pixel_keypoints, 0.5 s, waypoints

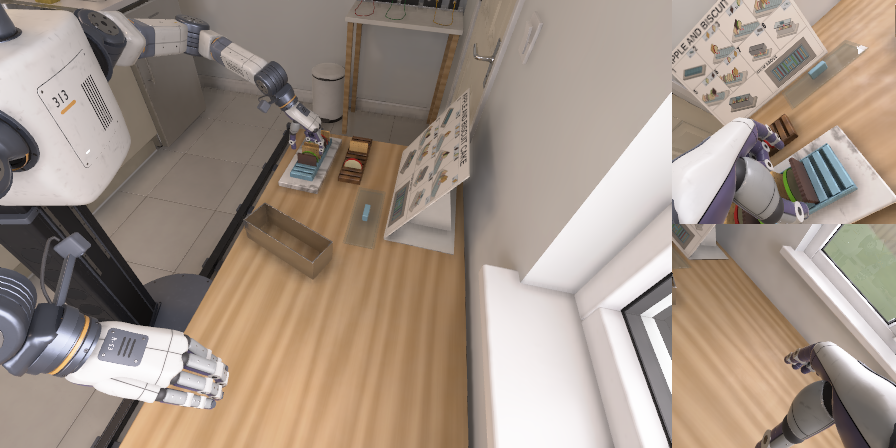R -215 201 460, -3 67 74, 100 -1 5, 96, tips 15 -12 123, 21 106 124, 4 106 125, -13 107 122, -28 104 102. L -88 -235 1063, -3 68 74, -96 -22 16, 50, tips 15 -2 124, 15 -91 125, 6 -44 70, -10 -41 62, -21 -39 56. Base. Camera 732, 3 -67 -74

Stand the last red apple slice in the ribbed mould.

R306664500 L503326500492377499511382501t500500500i500500500m500501504r500500504l500500502
